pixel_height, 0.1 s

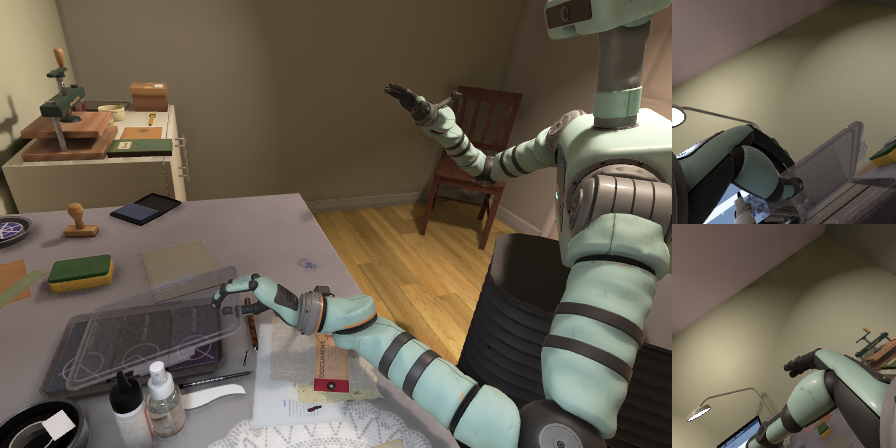R 180 142 866, -23 -14 -96, -88 -39 27, 81, tips 13 -10 103, 18 89 104, 3 90 105. L -138 386 418, -91 41 1, 41 90 14, 11, tips 13 -24 104, 17 -47 103, 3 -49 103. Camera 480, 4 49 87, 100 -8 0

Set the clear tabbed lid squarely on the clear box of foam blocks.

R408098339500500500500 L223305090499500497527t500512500i501481502m500486502
